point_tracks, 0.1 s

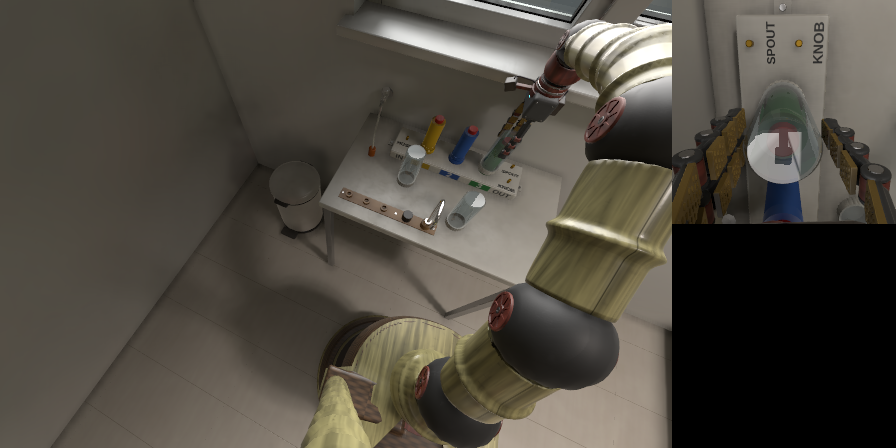R 489 -233 798, 0 43 90, -39 83 -39, 67. Base. Camera 1500, 0 -43 -90
0: (532.2, 108.2, 0.690)
1: (507.8, 131.2, 0.815)
2: (503.2, 153.0, 0.781)
base: (0.000, 0.000, 0.000)

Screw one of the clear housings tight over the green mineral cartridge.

0: (532.5, 107.8, 0.688)
1: (500.6, 130.0, 0.815)
2: (511.5, 153.6, 0.778)
